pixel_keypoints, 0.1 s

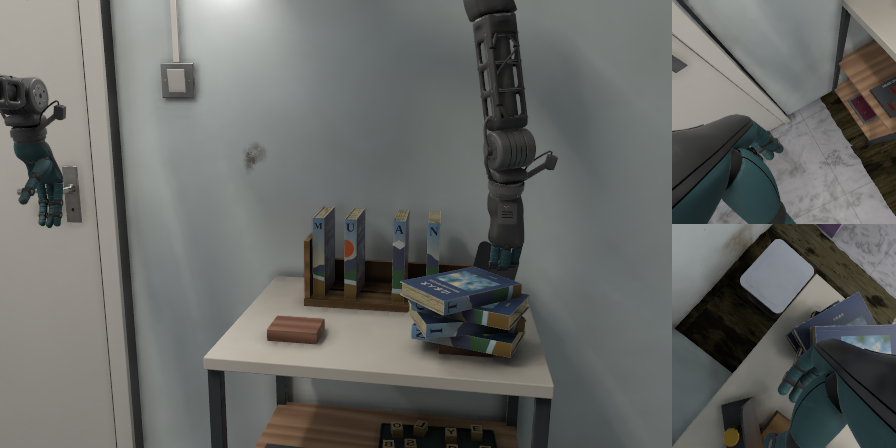R 339 50 1286, 9 48 87, -7 88 -48, 43, tips 14 18 124, 21 76 125, 4 76 125, -13 77 122. L -583 -27 1269, -1 94 -35, -9 -35 -93, 96, tips 15 12 123, 21 -106 124, 4 -106 125, -13 -107 122. Base. Camera 507, 0 -97 -23

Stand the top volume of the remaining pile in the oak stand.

R666490475660511477660554478t500501500i500500500m500500500r500500500 L216397500t500500500r500500500 B500500500
